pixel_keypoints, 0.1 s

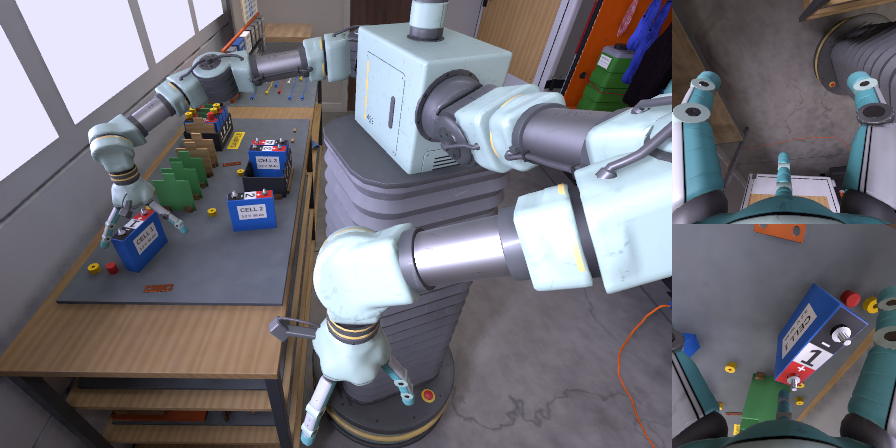R -488 10 933, 0 77 64, -97 -16 19, 142, tips 0 -112 126, 89 51 135, -89 51 135. L 18 227 503, -1 77 64, -34 -60 72, 142, tips 0 82 147, 71 -41 147, -71 -41 147. Base. Camera 729, 1 -77 -64

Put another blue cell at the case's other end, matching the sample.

R297450504341515504287500503i500500500m500500500 L515668500 B500500500
